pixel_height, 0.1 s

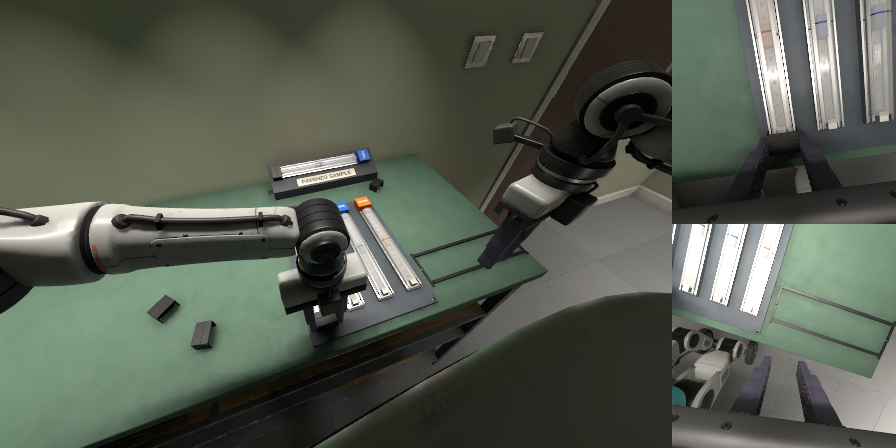R 286 345 258, 0 100 0, 87 0 49, 38. L -20 468 192, 0 100 0, 95 0 32, 43. Base. Head -24 46. Camera 498, 0 72 70, 100 0 0

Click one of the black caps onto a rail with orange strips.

R494253153500500500500 L322310030504500501490 E500500
